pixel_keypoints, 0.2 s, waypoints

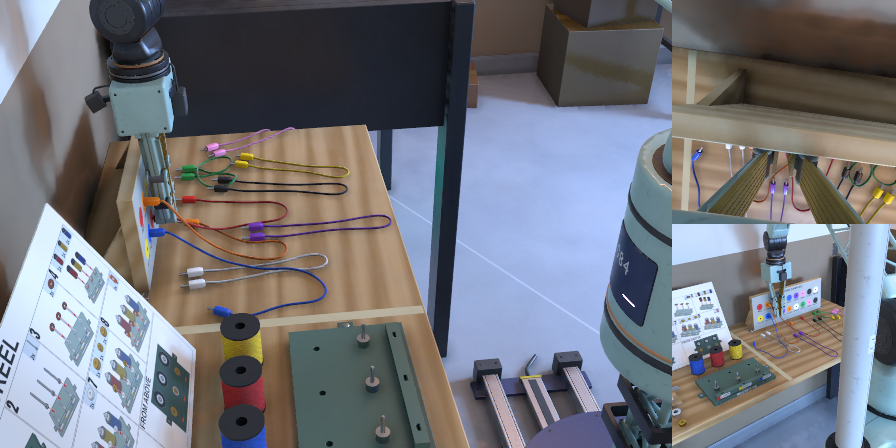R -284 -28 1295, 3 83 55, -11 -55 83, 11. Base. Camera 766, -2 -83 -56

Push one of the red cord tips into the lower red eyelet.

R314379500324479503325470497 B500500500
